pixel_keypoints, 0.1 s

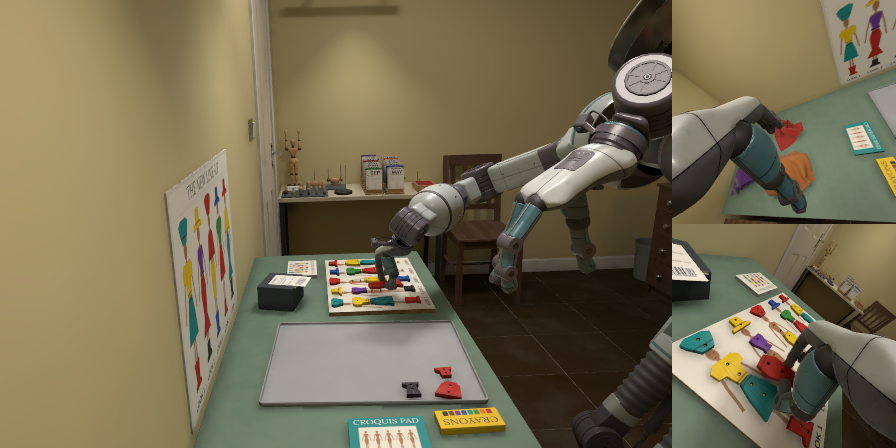R 153 189 1542, 2 96 29, -24 -27 93, 11, tips 24 36 133, 26 80 135, 9 56 79. L 282 58 680, 0 97 25, 93 -9 35, 119, tips 22 14 152, 30 -130 154, 6 -130 154. Base. Camera 645, -2 -96 -26

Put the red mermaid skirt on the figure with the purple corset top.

R548532529549588532548585525t501506498i501494498m500500500 L718431500747555500666574500 B500500500
